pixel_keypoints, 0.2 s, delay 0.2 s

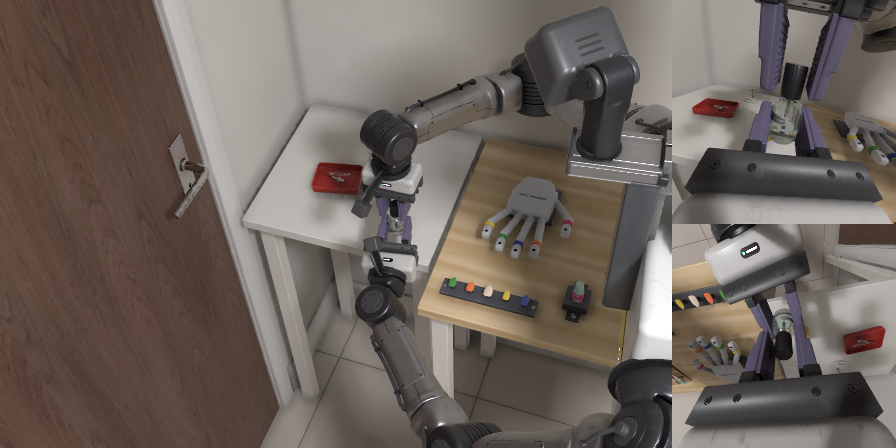R 106 -31 1593, 11 65 75, -92 -22 33, 27. L 113 2 1632, 19 -87 46, 97 10 -22, 31. Base. Camera 2131, -11 -65 -75

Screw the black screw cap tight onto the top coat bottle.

R553402499569464508545481491 L549587500565501502554499498
